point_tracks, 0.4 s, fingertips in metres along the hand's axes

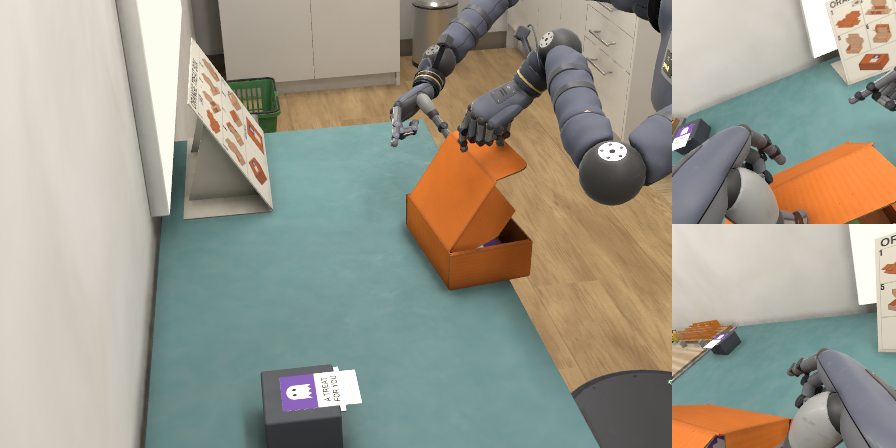R 169 -173 1829, 24 86 -45, -96 15 -24, 70, tips 15 -12 123, 15 103 124, 6 43 74, -10 40 66, -22 39 60. L 270 -150 1676, -4 71 70, 96 -17 24, 36, tips 15 -11 125, 15 -83 126, 7 -43 74, -10 -40 66, -22 -39 59. Base. Camera 952, -4 -87 -50
0: (402.8, 89.6, 1.883)
1: (440.3, 134.2, 1.840)
2: (398.1, 139.8, 1.818)
3 thumb: (0.015, -0.012, 0.123)
4 index: (0.015, 0.103, 0.124)
5 middle: (0.006, 0.043, 0.074)
6 ring: (-0.010, 0.040, 0.066)
7 little: (-0.022, 0.039, 0.060)
10: (492.2, 88.2, 1.592)
11: (495.7, 139.2, 1.682)
12: (467.5, 143.9, 1.669)
13 thumb: (0.015, -0.011, 0.125)
14 index: (0.015, -0.083, 0.126)
15 middle: (0.007, -0.043, 0.074)
16 ring: (-0.010, -0.040, 0.066)
17 little: (-0.022, -0.039, 0.059)
base: (0.000, 0.000, 0.000)

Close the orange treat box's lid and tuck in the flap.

0: (379.7, 82.9, 1.814)
1: (418.9, 131.8, 1.846)
2: (389.2, 144.3, 1.788)
4 index: (0.015, 0.106, 0.124)
7 little: (-0.021, 0.039, 0.059)
10: (491.3, 88.4, 1.593)
11: (495.3, 139.3, 1.683)
12: (466.4, 144.2, 1.670)
13 thumb: (0.015, -0.009, 0.125)
15 middle: (0.007, -0.043, 0.075)
